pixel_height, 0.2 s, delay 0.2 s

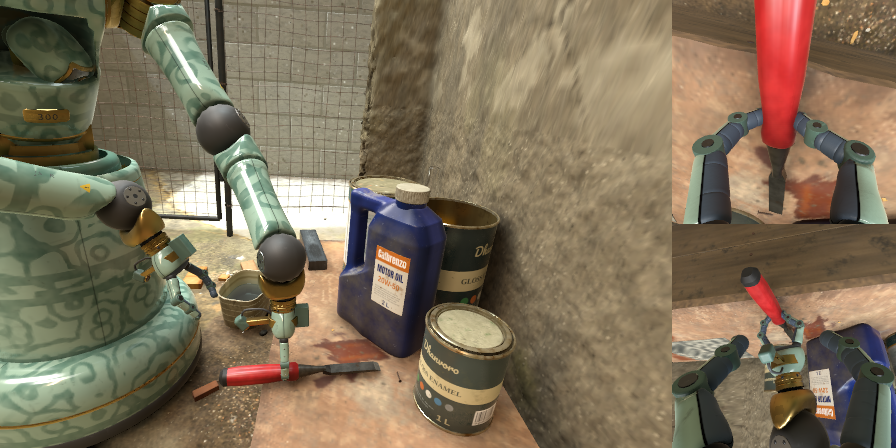R -174 305 443, 59 80 -7, 9 2 100, 45, tips 0 -28 96, 0 28 97. L -52 396 417, 5 99 -15, -16 16 98, 13, tips 0 9 93, 0 -15 96. Camera 413, 2 36 93, 100 -6 0

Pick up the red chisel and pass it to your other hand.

R211311092497492493499t500499500i500500500 L283358018500521500487t500471477i500542447
